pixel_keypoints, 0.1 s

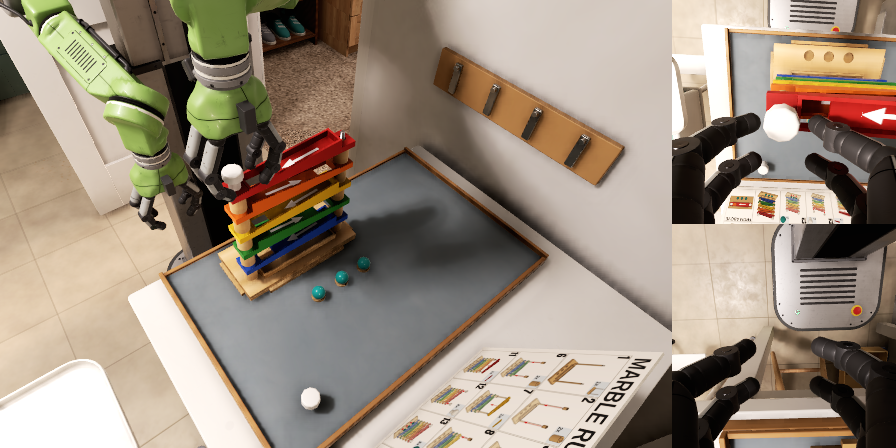R -328 -25 831, -11 59 80, 79 -44 43, 44, tips 18 -30 146, 18 30 147, -18 30 146, -18 -30 147. L -131 -65 568, -6 64 76, 77 -46 45, 38, tips 18 27 147, 18 -27 147, -18 -27 147, -18 27 147. Base. Camera 1446, 6 -65 -76

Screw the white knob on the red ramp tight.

R322418500319491498352468502t500500500i500500500m500500500r500500500 L397307509419402518396443496t500500500i500500500m500500500r500500500 B500500500
